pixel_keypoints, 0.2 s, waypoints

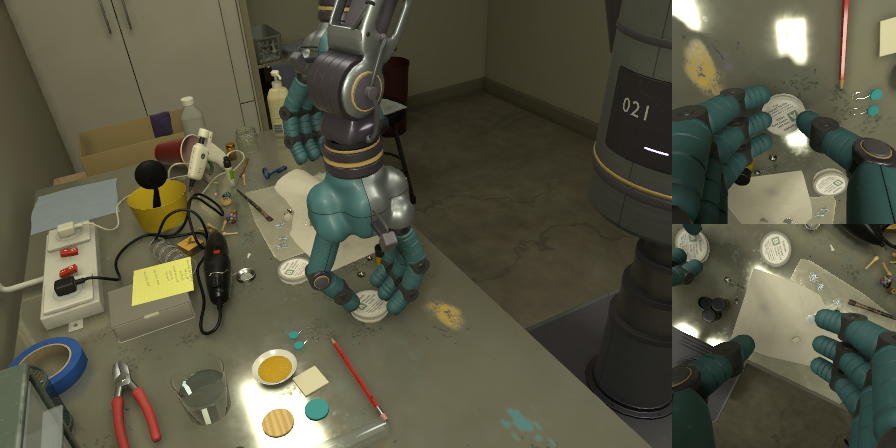R -3 -137 1000, -5 92 39, -78 -28 55, 78, tips 0 -55 232, 37 51 235, 0 51 235, -37 51 235. L 52 111 857, 12 83 55, -94 27 -20, 32, tips 0 31 232, 37 -29 235, 0 -29 235, -37 -29 234. Camera 610, -10 -83 -55

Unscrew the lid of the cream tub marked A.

R500297500519401498476384501t500500500i500500500m500500500r500500500 L525519509513615506548599509t500502501i500500500m500491505r500500500
